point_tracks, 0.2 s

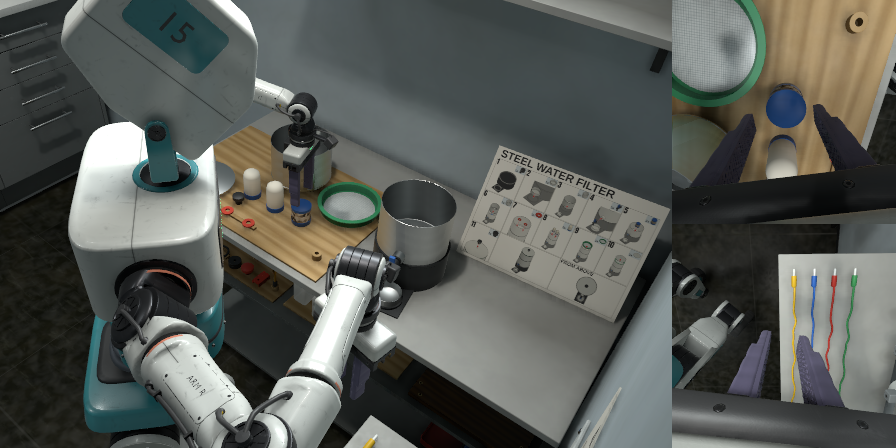R 19 258 986, -5 75 66, 68 51 -52, 32. L -92 -84 1614, -5 74 67, -38 61 -70, 72. Base. Camera 1119, 5 -75 -66
0: (351.9, 334.7, 0.907)
1: (335.9, 370.5, 1.000)
2: (358.1, 391.2, 0.972)
10: (301.1, 155.0, 1.534)
11: (293.5, 201.5, 1.582)
12: (307.8, 182.1, 1.646)
base: (0.000, 0.000, 0.000)

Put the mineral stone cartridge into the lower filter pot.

0: (352.0, 334.6, 0.907)
1: (336.0, 370.5, 1.000)
2: (358.2, 391.1, 0.972)
10: (301.2, 156.3, 1.536)
11: (293.5, 202.8, 1.584)
12: (307.9, 183.3, 1.648)
